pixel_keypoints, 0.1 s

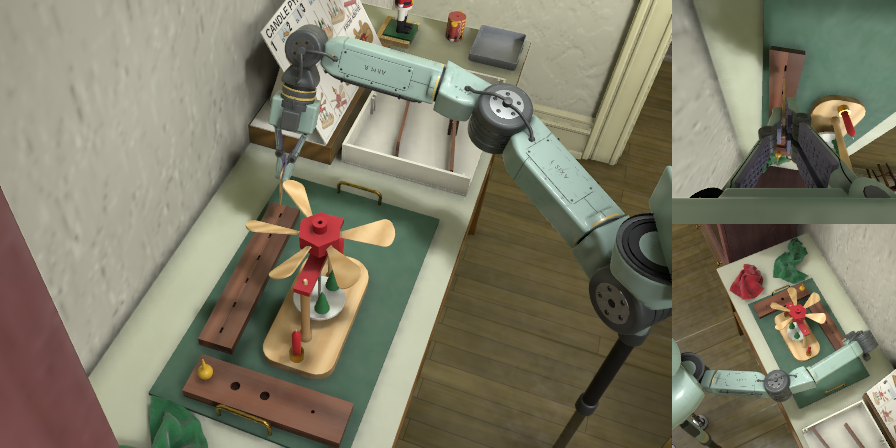R -101 -103 1388, -20 87 45, 97 25 -4, 2. Base. Camera 1910, 3 -66 -75

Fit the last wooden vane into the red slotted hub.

R470326492450412487458415489 B500500500
